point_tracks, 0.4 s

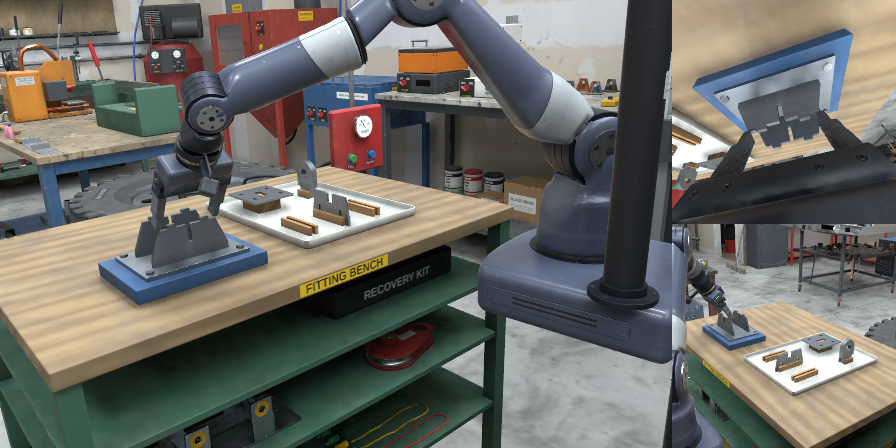R -249 -16 1007, -29 70 65, -77 23 -59, 92. Base. Camera 393, -5 -95 -31
0: (195.7, 157.7, 0.929)
1: (215.2, 206.0, 1.040)
2: (153.6, 221.0, 0.974)
base: (0.000, 0.000, 0.000)

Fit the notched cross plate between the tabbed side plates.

0: (202.3, 135.4, 0.903)
1: (221.5, 187.4, 1.014)
2: (158.7, 201.4, 0.948)
